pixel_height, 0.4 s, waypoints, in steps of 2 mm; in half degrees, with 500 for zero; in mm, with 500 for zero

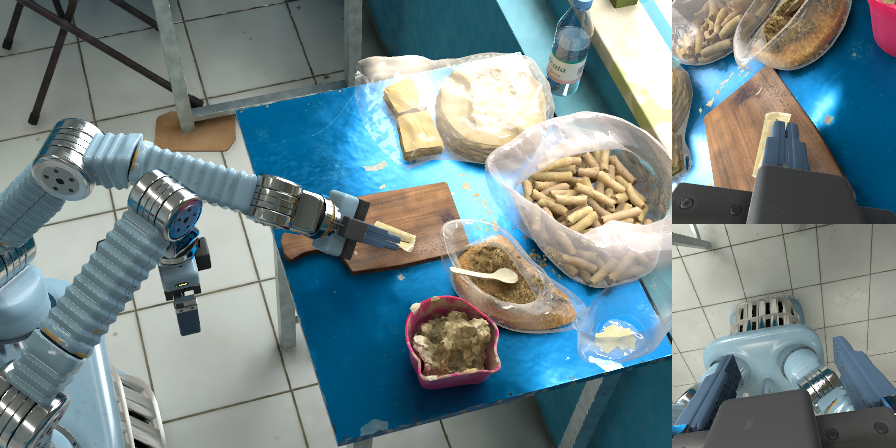R -203 1374 829, 0 100 0, 28 0 -96, 94. L 103 1483 1001, 80 59 9, -32 56 -76, 1. Camera 2286, 1 82 57, 100 -1 0

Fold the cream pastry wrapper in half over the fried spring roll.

R181295456500500500500 L388240402499500500517
